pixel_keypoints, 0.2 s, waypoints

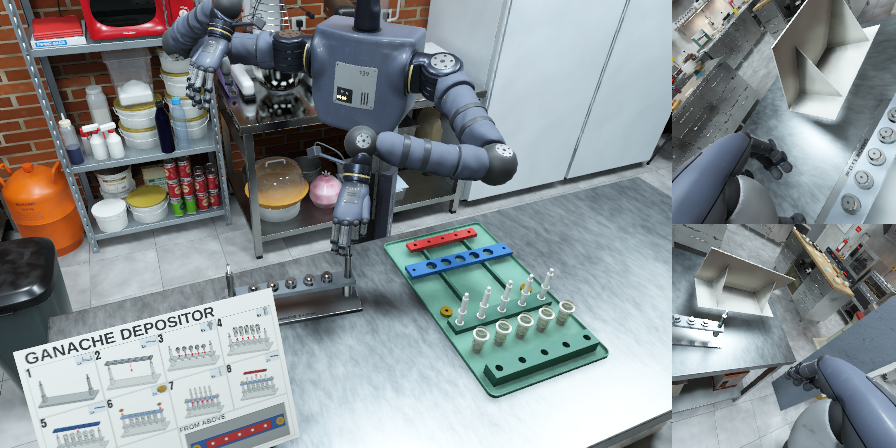R -299 -324 1262, -2 80 60, -40 55 -74, 96, tips 15 -12 123, 21 106 124, 4 106 125, -13 107 122, -28 104 102. L 15 39 1116, -3 79 61, 19 -59 78, 44, tips 15 -17 124, 24 -76 125, 7 -77 126, -10 -41 64, -22 -39 58. Base. Camera 914, 2 -80 -60

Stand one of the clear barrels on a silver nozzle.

R376237500394296500368321500t500500500 L534463497532514500528543495t500500500i500501500m500500500r500501501l500500501 B500500500
